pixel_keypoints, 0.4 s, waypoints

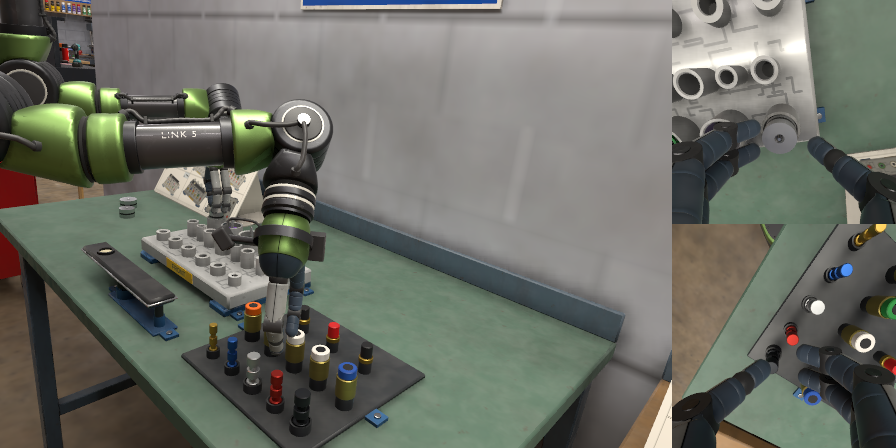R -68 132 593, -8 94 32, 7 -32 95, 23, tips 0 -20 145, 12 19 146, -12 19 146. L -279 -48 1132, -5 95 30, -50 -28 82, 41, tips 0 29 145, 12 -29 147, -12 -28 147. Base. Camera 440, 9 -94 -32

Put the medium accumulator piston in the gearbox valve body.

R448523500439675496447645503t500500500i500500500m500500500 L331381567330448567335458565t500503500i500497500m500497500 B500500500
